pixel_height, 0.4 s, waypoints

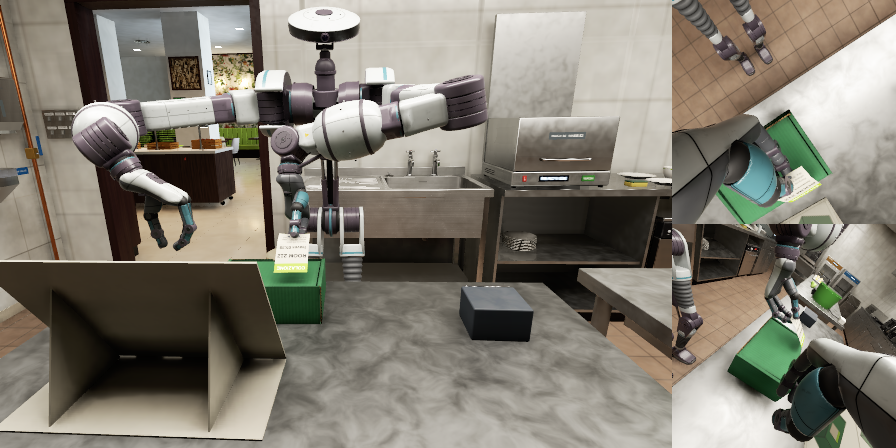R -387 263 818, -3 100 -4, 100 2 -3, 20, tips 22 38 153, 30 78 155, 6 79 155. L -104 269 869, -2 47 -88, -2 -88 -47, 0, tips 22 -49 153, 30 -66 154, 6 -67 154. Base. Camera 453, 0 27 96, 100 1 0

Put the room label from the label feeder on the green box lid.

R170239190500500500501t500499500i500499500m500500500 L263236175500499500500t501494498i500503499m500502499 B500500500
